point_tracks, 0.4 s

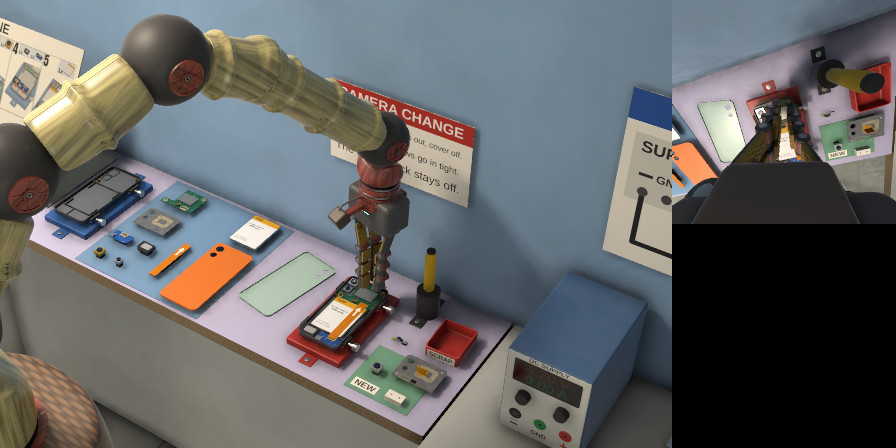R 63 87 1838, -2 77 64, 66 49 -57, 9. Camera 1280, 0 -78 -62
0: (376.7, 219.7, 1.761)
1: (367.6, 271.7, 1.846)
2: (379.6, 280.7, 1.829)

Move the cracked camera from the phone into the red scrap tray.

0: (357.2, 213.3, 1.787)
1: (348.4, 264.4, 1.872)
2: (361.6, 274.5, 1.854)
